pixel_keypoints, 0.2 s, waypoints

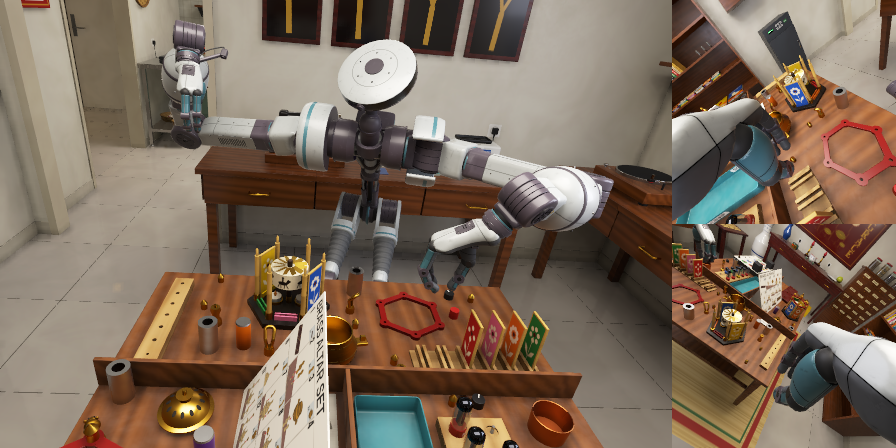R -407 -290 1232, -8 89 44, 13 45 -88, 24, tips 21 35 153, 30 80 155, 6 81 154. L 239 129 949, -8 89 45, 99 10 -2, 20, tips 21 -38 153, 30 -78 155, 5 -78 155. Base. Camera 1475, 8 -89 -44

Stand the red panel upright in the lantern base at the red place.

R357286500361347500358353500t501499500i500500500m500500500 L645527483640600484623598481t500500500m500500499 B500500500
